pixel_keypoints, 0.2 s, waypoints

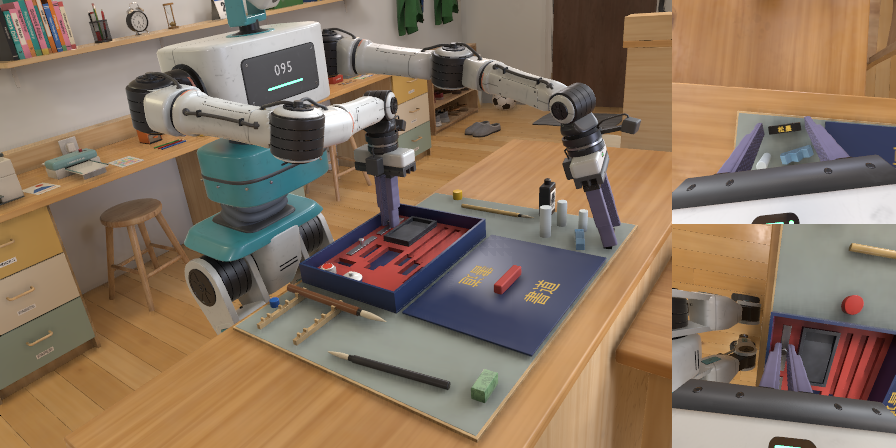R 121 -8 1255, 13 90 41, 75 18 -63, 11. L 529 11 1081, 39 89 24, -46 42 -78, 76. Base. Camera 554, -14 -90 -41

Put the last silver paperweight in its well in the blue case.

R548417500549492497556494502 L754425500 B500500500
